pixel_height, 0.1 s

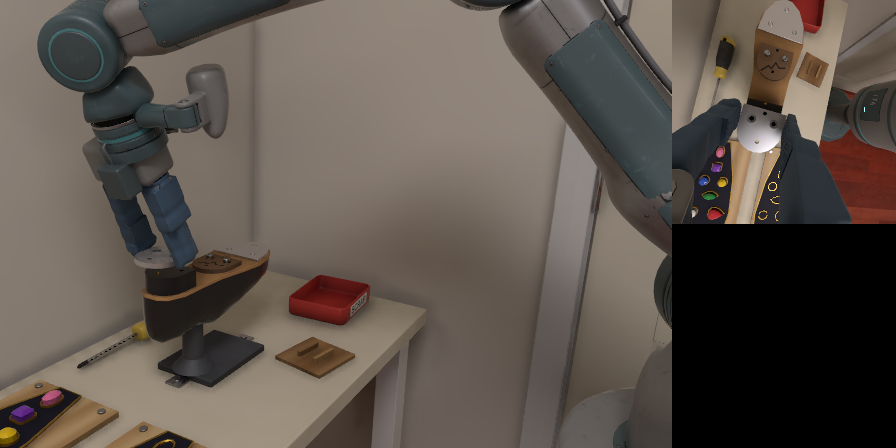R -168 250 705, 26 93 27, 85 -9 -52, 53. Camera 438, 1 28 96, 100 -4 0

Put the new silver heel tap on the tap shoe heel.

R180253185501495499490
